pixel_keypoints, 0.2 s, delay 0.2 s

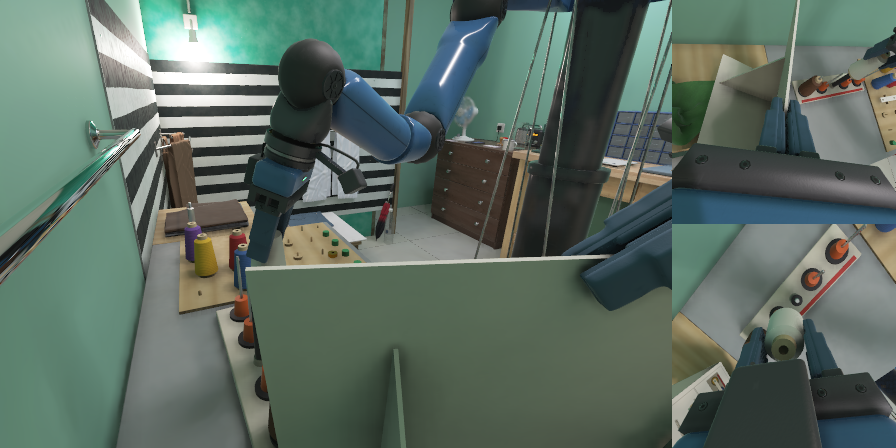R -97 26 469, -31 86 40, 19 -35 92, 44. L 151 27 189, -73 60 33, -4 -52 85, 7. Base. Camera 443, 2 -93 -36

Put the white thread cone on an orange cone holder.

R447425452417563465433536450 L924344501754550486779584518 B500500500
